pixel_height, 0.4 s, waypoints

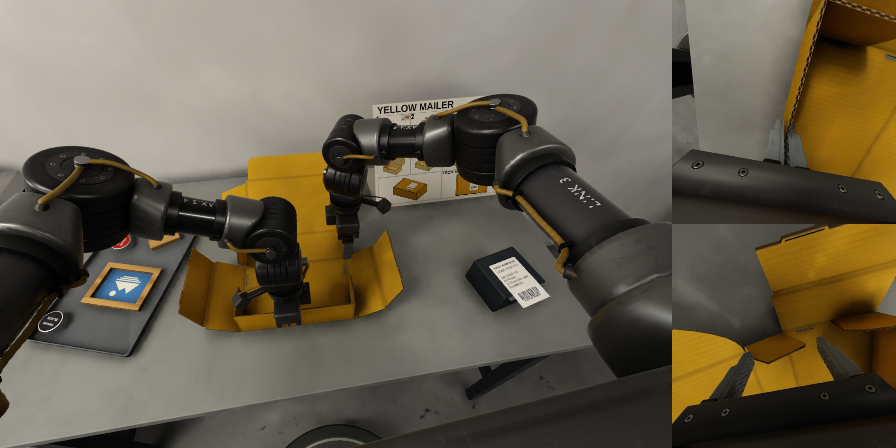R 21 620 469, 0 100 1, 12 1 -99, 87. L -96 656 283, 0 100 -1, -12 1 99, 3. Base. Head -12 50. Camera 710, 0 77 64, 100 0 0

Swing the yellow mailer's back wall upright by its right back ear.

R346251095497499500499 L291317042499500500497 B500500500
